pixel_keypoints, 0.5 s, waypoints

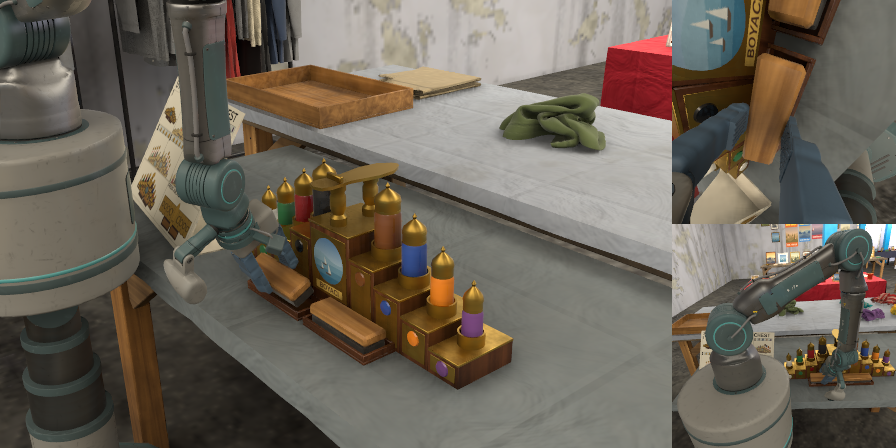R -117 96 1289, 25 63 74, -70 65 -31, 43. Base. Camera 1340, -3 -92 -38

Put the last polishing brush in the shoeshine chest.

R406531505441580504419612506
